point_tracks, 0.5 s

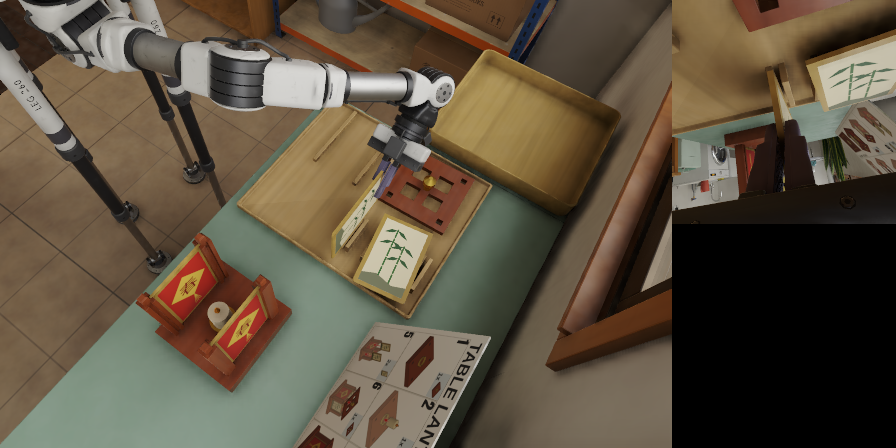R 81 -68 909, -45 85 29, 82 52 -24, 4. Base. Camera 875, 4 -45 -89
0: (404.3, 136.0, 0.875)
1: (370.1, 186.5, 0.912)
2: (380.0, 192.4, 0.906)
base: (0.000, 0.000, 0.000)

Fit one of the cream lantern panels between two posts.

0: (383.0, 122.6, 0.754)
1: (352.7, 180.5, 0.816)
2: (360.4, 186.3, 0.806)
